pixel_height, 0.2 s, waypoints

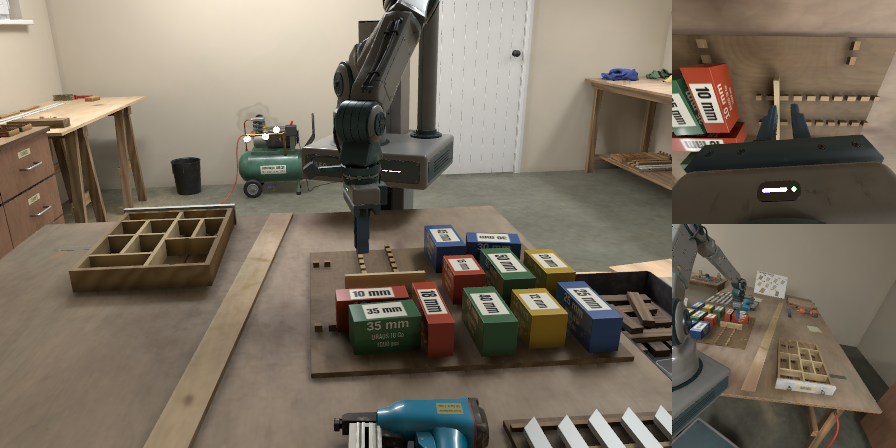R 36 380 954, 0 100 0, -15 0 99, 19. Base. Camera 485, -1 34 94, 100 3 0

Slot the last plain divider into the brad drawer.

R376250094500510500500 B500500500
